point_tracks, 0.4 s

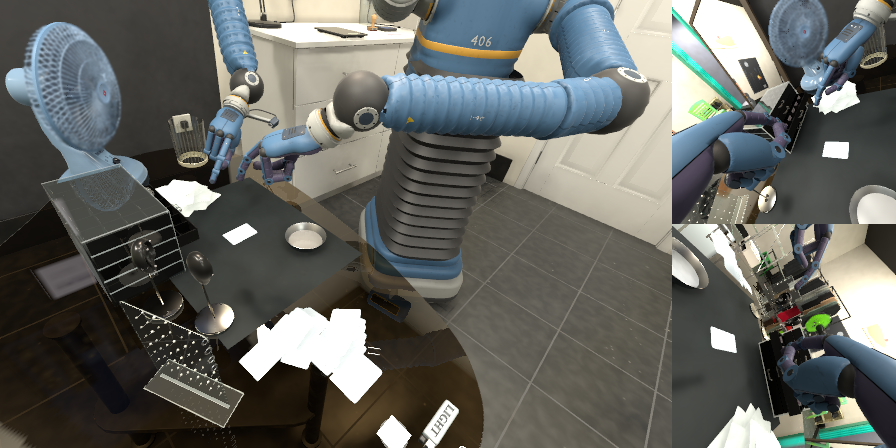R -299 -136 795, -41 87 28, 7 34 -94, 0, tips 35 90 107, 29 118 142, 6 31 68, -9 29 62. L -111 -70 620, -25 67 69, 97 17 19, 0, tips 35 -90 107, 30 -118 142, 6 -31 68, -9 -29 62. Camera 1066, 9 -79 -61
0: (231.2, 123.2, 0.761)
1: (217.0, 168.2, 0.804)
2: (214.7, 169.6, 0.786)
3: (0.035, 0.090, 0.107)
4: (0.029, 0.118, 0.142)
5: (0.006, 0.031, 0.068)
6: (-0.009, 0.029, 0.062)
10: (287.3, 133.6, 0.537)
11: (283.2, 187.9, 0.622)
12: (273.0, 185.9, 0.618)
13: (0.035, -0.090, 0.107)
14: (0.030, -0.118, 0.142)
15: (0.006, -0.031, 0.068)
16: (-0.009, -0.029, 0.062)

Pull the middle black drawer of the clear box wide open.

0: (212.3, 116.0, 0.714)
1: (206.5, 164.0, 0.775)
2: (205.5, 166.9, 0.758)
5: (0.006, 0.030, 0.068)
15: (0.006, -0.030, 0.068)
16: (-0.009, -0.029, 0.061)
